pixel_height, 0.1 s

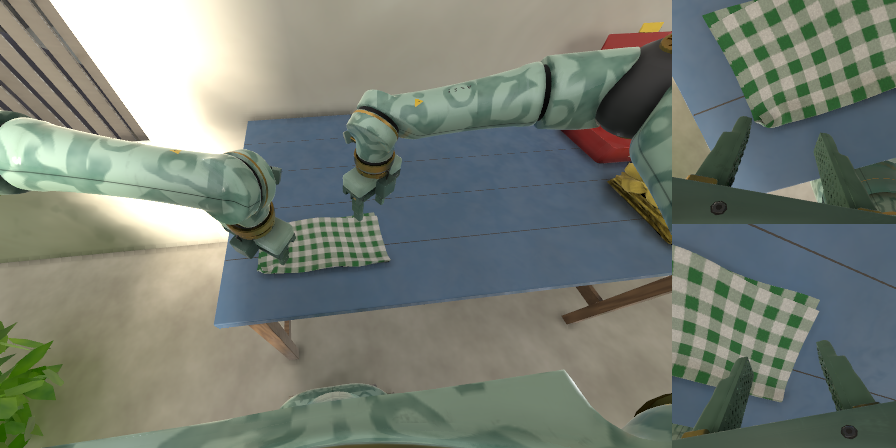R 74 419 348, 6 100 4, 76 -7 65, 56. L -130 418 236, -5 99 13, 88 10 -46, 56. Base. Head -7 54. Camera 509, 0 81 58, 100 0 0

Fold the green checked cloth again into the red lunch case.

R361204086497518501501 L275249087499482497500 B500500500 E500499
